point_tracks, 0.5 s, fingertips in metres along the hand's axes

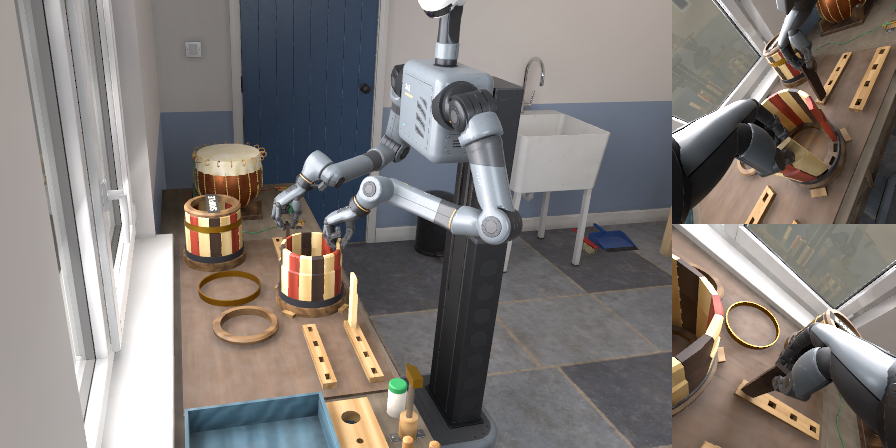R -157 3 1995, -2 92 40, -97 7 -22, 11, tips 17 32 123, 25 60 124, 6 59 124, -13 40 66. L 8 57 1812, -4 91 42, 95 16 -26, 5, tips 17 -34 123, 24 -58 123, 6 -55 125, -14 -43 56. Base. Camera 980, 3 -92 -40
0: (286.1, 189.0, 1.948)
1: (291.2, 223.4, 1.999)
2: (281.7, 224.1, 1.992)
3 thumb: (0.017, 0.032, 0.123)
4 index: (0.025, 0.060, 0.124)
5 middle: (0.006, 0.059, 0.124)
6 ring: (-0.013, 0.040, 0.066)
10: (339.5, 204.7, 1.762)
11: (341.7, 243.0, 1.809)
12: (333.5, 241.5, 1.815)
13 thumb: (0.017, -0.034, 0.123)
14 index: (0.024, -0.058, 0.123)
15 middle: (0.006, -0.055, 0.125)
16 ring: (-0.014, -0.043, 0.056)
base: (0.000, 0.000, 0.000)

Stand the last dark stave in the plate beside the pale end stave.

0: (286.1, 189.0, 1.948)
1: (289.5, 223.6, 1.998)
2: (283.4, 224.1, 1.993)
3 thumb: (0.020, 0.060, 0.112)
4 index: (0.023, 0.046, 0.119)
5 middle: (0.006, 0.044, 0.118)
6 ring: (-0.013, 0.040, 0.064)
10: (340.9, 206.8, 1.763)
11: (342.2, 244.8, 1.811)
12: (335.8, 243.7, 1.816)
13 thumb: (0.021, -0.066, 0.108)
14 index: (0.023, -0.043, 0.117)
15 middle: (0.006, -0.035, 0.113)
16 ring: (-0.013, -0.043, 0.057)
